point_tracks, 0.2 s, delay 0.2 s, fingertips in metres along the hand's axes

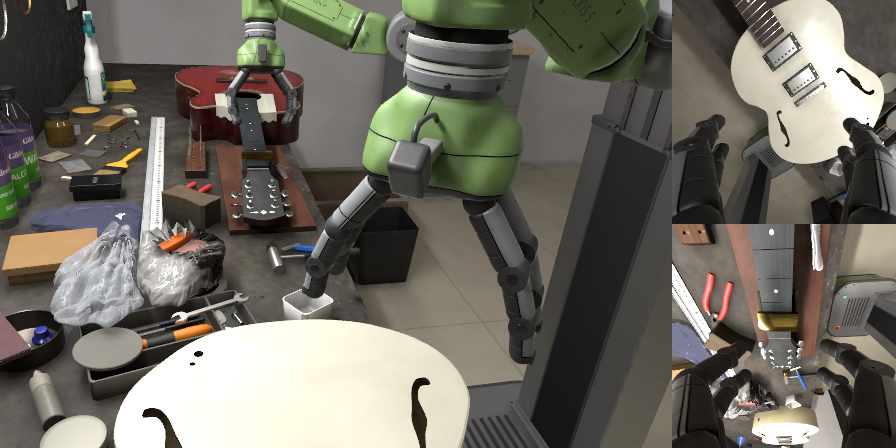R -146 -207 1111, 0 99 14, 98 -3 20, 81, tips 18 -48 147, 18 48 147, -18 47 147, -18 -48 147. L 60 52 399, -6 89 44, -91 -24 35, 126, tips 18 74 147, 18 -74 147, -18 -74 147, -18 74 147. Camera 486, 6 -89 -44
0: (259.8, 55.2, 1.094)
1: (234.9, 117.7, 1.101)
2: (286.3, 118.2, 1.121)
3 thumb: (0.018, -0.048, 0.147)
4 index: (0.018, 0.048, 0.147)
5 middle: (-0.018, 0.047, 0.147)
6 ring: (-0.018, -0.048, 0.147)
10: (444.5, 133.1, 0.346)
11: (326.2, 269.4, 0.424)
12: (524.9, 327.8, 0.373)
13 thumb: (0.018, 0.074, 0.147)
14 index: (0.018, -0.074, 0.147)
15 middle: (-0.018, -0.074, 0.147)
16 ring: (-0.018, 0.074, 0.147)

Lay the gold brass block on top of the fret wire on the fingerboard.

0: (275.6, 32.0, 1.093)
1: (251.0, 94.8, 1.100)
2: (302.0, 95.5, 1.121)
3 thumb: (0.018, -0.049, 0.147)
5 middle: (-0.018, 0.048, 0.147)
10: (445.2, 132.9, 0.346)
11: (326.7, 269.2, 0.424)
12: (525.5, 327.7, 0.373)
